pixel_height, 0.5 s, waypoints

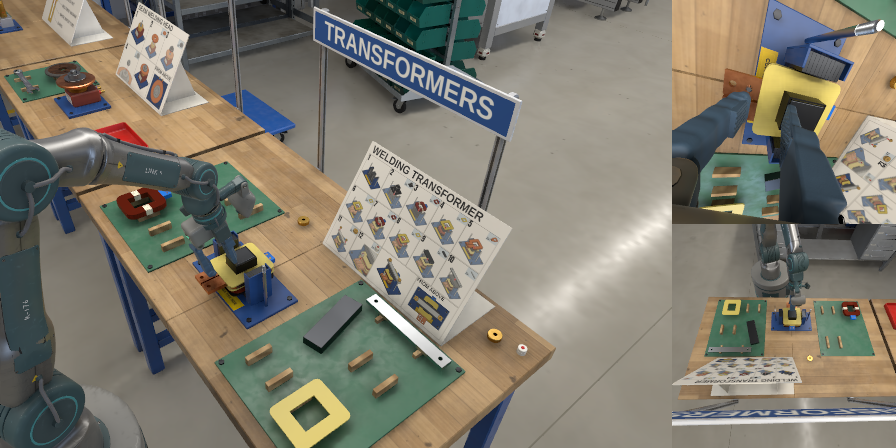R -209 835 885, 18 97 14, 76 -23 61, 42. Base. Camera 929, 3 63 77, 100 -4 0

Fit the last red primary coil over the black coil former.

R229254100 B500500500
